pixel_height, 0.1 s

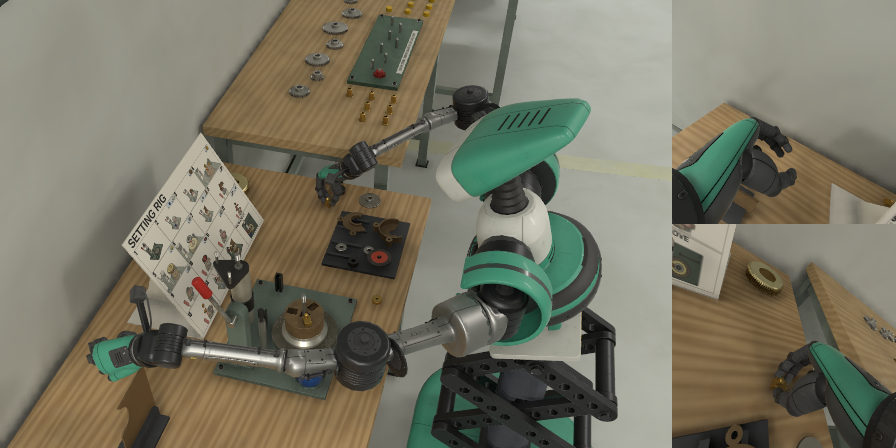R -8 1301 1531, 0 100 -1, -72 0 70, 11, tips 15 35 123, 24 61 125, 6 61 125, -10 40 63, -21 40 57. L -421 1120 891, -23 64 74, 91 -14 40, 24, tips 15 -28 124, 24 -66 125, 6 -67 125, -10 -40 66, -22 -39 60. Base. Camera 1321, 1 67 74, 100 -1 0

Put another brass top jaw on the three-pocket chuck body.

R329199020500500500489t502515495i498490496m500492497r500500498l500500499 L114340201500500500499t500499500i500501500r500500500l500500500
